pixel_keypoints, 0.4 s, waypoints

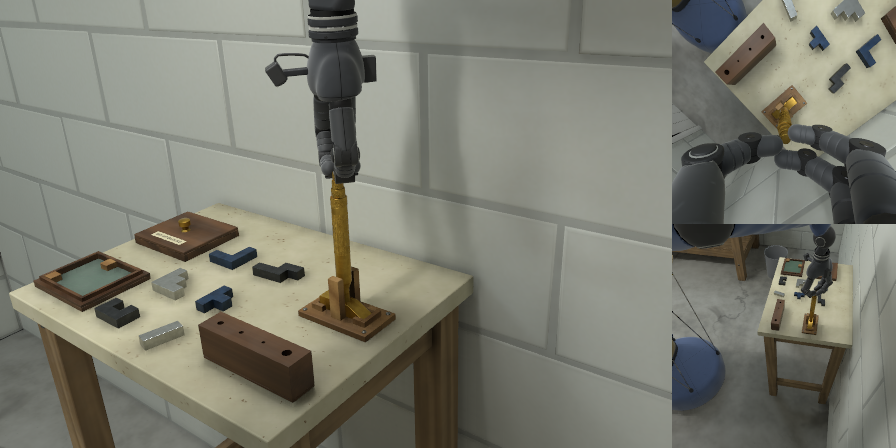R 8 -62 875, 6 91 40, -11 -40 91, 0, tips 0 -13 158, 15 14 161, -15 0 156. Camera 509, -7 -91 -40

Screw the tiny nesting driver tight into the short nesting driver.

R501294500507433498505425502t500496500i500504500m500504500
